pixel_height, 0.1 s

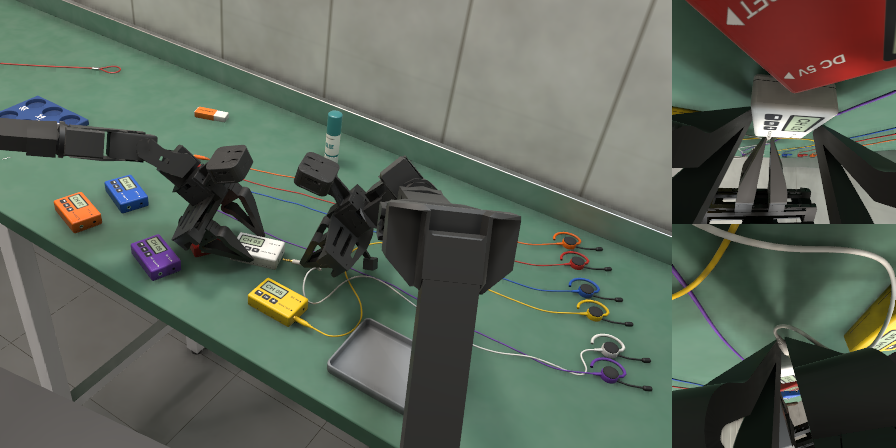R 10 635 723, -60 78 20, -29 2 -96, 5. L -67 634 748, 72 69 -7, 26 -17 95, 45. Camera 659, 5 62 78, 100 -8 0

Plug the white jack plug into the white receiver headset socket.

R306259022499500499495 L252242025500500500490
